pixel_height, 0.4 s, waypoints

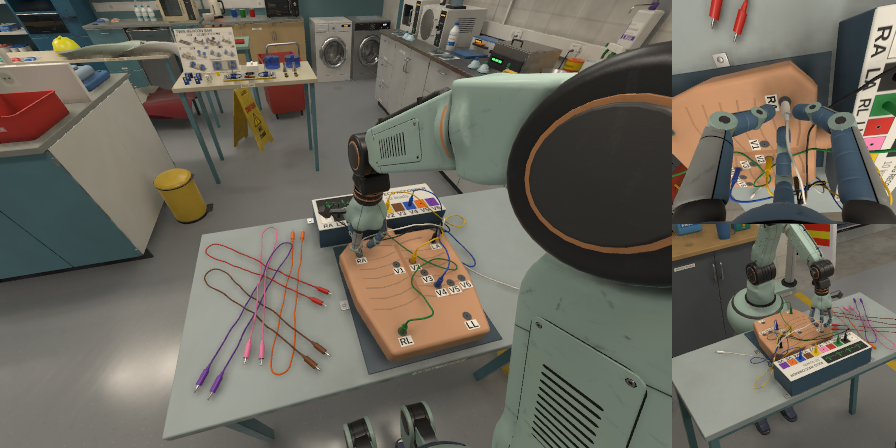R 64 480 398, -1 100 0, 42 0 91, 24, tips 0 -20 146, 17 10 146, -17 9 146. Base. Head -13 46. Camera 587, 0 72 70, 100 0 0

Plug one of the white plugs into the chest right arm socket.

R362242107501500500489t500506500i495497500m505497500 B500500500 E500500
